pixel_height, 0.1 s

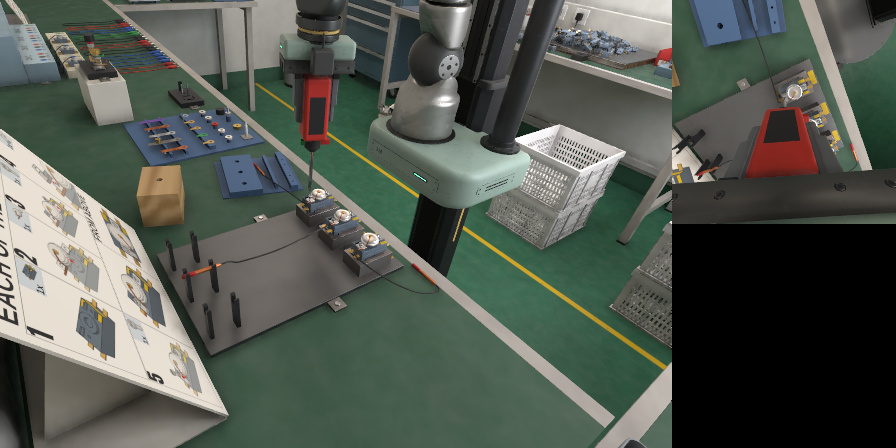R -15 276 678, -1 100 0, 97 1 26, 42. Base. Camera 503, 5 60 80, 100 -8 0

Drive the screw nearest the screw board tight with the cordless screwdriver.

R313112228500500499478
